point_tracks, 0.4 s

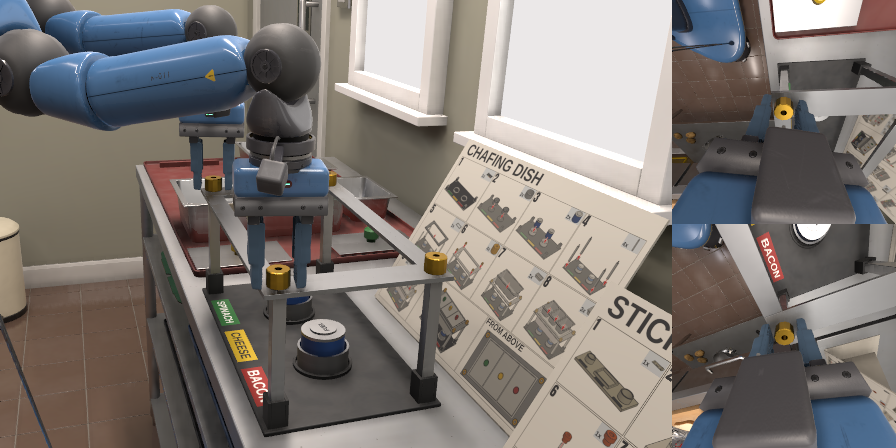R -62 54 759, -4 95 32, 98 -1 18, 36. L -191 -68 1095, -4 94 33, 99 1 11, 36. Base. Camera 490, 4 -95 -32
0: (279.4, 164.7, 0.721)
1: (251.3, 273.6, 0.754)
2: (302.9, 272.3, 0.764)
10: (211.2, 102.1, 1.056)
11: (230.4, 179.6, 1.098)
12: (194.0, 179.1, 1.091)
base: (0.000, 0.000, 0.000)

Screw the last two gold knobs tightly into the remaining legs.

0: (278.3, 163.8, 0.721)
1: (267.3, 277.0, 0.745)
2: (286.4, 267.5, 0.773)
10: (210.6, 102.1, 1.056)
11: (219.8, 177.3, 1.107)
12: (203.8, 181.4, 1.081)
